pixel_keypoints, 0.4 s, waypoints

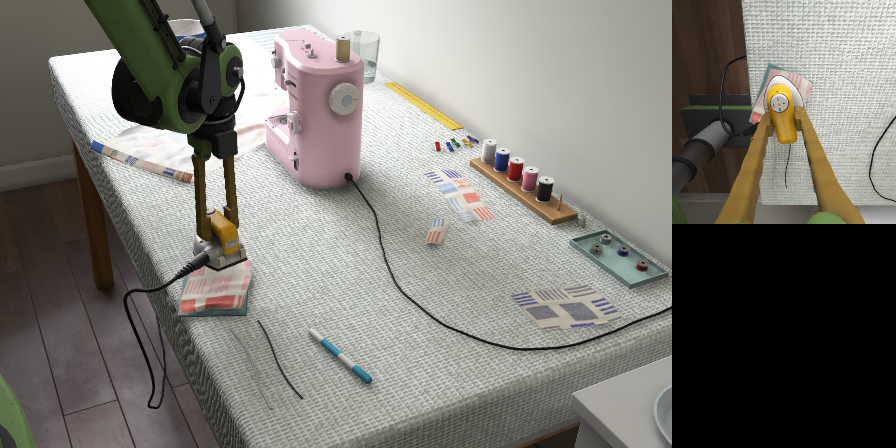R -182 2 1216, -2 85 52, 78 -31 54, 30. Camera 753, 2 -85 -52

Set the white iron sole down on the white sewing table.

R377389509376496515387490502
